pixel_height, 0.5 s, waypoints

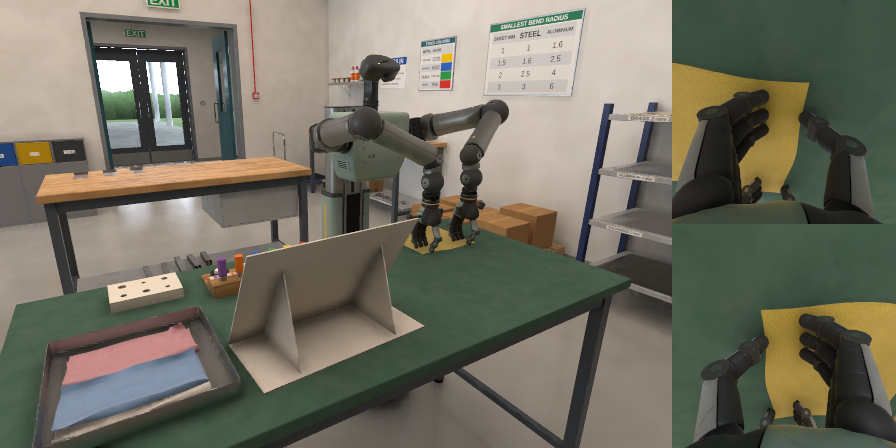R 323 517 1394, -2 100 4, -51 -4 86, 36, tips 0 -28 145, 23 26 147, 0 26 147, -23 26 147. L 478 519 1471, -2 100 3, 51 4 -86, 35, tips 0 27 145, 23 -25 147, 0 -26 147, -23 -26 147. Base. Camera 537, 0 30 95, 100 0 0

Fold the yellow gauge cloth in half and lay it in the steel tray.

R425245016501500500497t500501500i500498500m500498500r500498500 L462238014500500500498t500500501i500502500m500502500r500502500 B500500500
